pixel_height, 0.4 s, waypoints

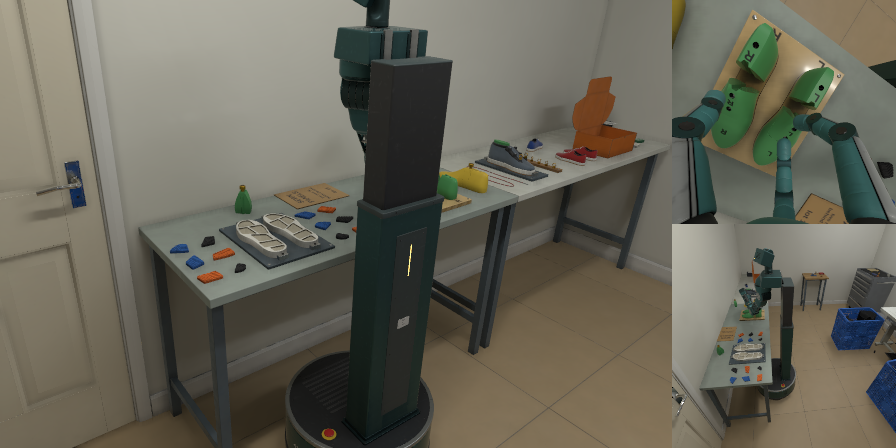R 350 622 1963, 20 96 -18, -77 5 -63, 66, tips 0 -82 152, 19 11 153, -18 11 152. Base. Camera 776, 1 42 91, 100 -3 0

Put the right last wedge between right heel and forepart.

R380154176511476509499t500500500i500500500m500500500 B500500500
